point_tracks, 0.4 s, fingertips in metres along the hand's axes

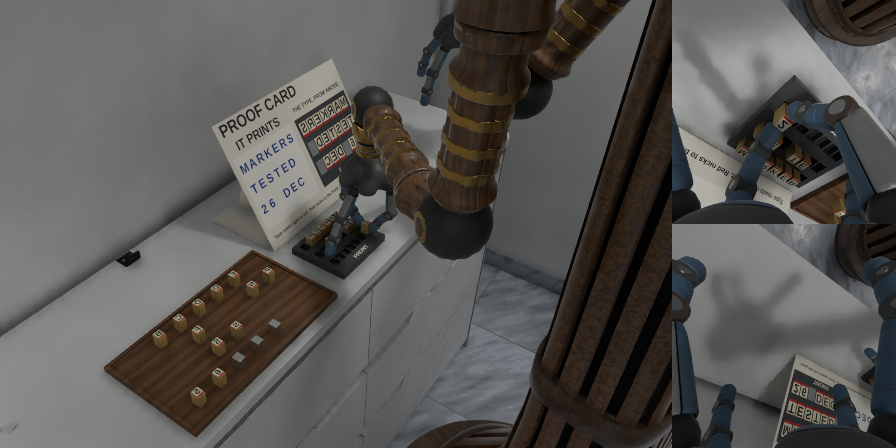R 291 -339 1566, -1 78 62, -74 41 -53, 195, tips 0 -110 179, 109 0 179, 0 109 179, -109 0 179. L 68 -6 1424, -1 79 62, 81 37 -46, 17, tips 0 18 179, 137 0 165, 0 -18 179, -137 0 164. Camera 1826, 1 -78 -62
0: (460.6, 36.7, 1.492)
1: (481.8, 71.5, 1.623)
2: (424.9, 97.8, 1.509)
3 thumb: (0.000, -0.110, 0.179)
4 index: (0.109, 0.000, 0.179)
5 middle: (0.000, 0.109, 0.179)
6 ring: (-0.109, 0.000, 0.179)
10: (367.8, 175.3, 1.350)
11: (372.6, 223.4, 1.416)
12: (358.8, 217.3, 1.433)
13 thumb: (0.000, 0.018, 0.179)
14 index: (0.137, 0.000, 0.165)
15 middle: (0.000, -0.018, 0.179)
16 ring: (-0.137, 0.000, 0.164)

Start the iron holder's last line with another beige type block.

0: (460.7, 36.7, 1.492)
1: (481.8, 71.4, 1.623)
2: (425.0, 97.9, 1.509)
10: (367.9, 177.4, 1.353)
11: (369.9, 223.9, 1.423)
12: (361.5, 220.2, 1.433)
13 thumb: (0.000, 0.016, 0.178)
14 index: (0.137, 0.000, 0.164)
15 middle: (0.000, -0.015, 0.178)
